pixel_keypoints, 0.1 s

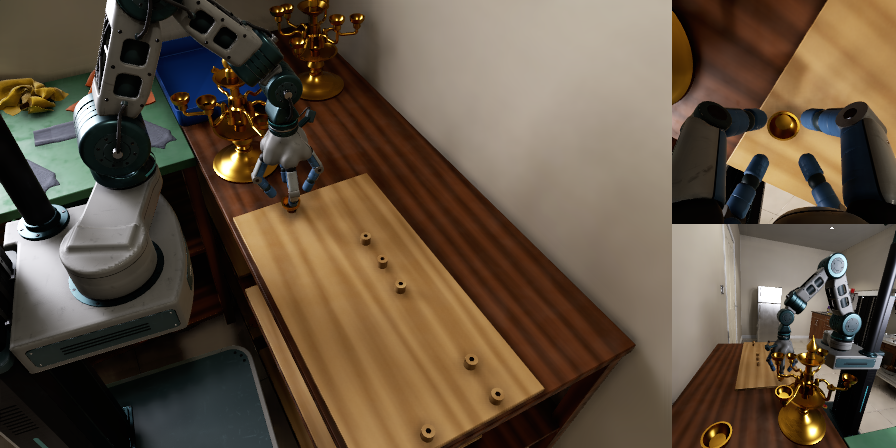R -103 -80 1147, 1 69 72, 25 70 -67, 57, tips 0 -38 157, 38 0 158, 0 38 157, -39 0 157. Base. Camera 853, -1 -69 -72

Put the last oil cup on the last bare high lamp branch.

R449382503450428505456465501t500500500i500500500m500500501r501500500 B500500500
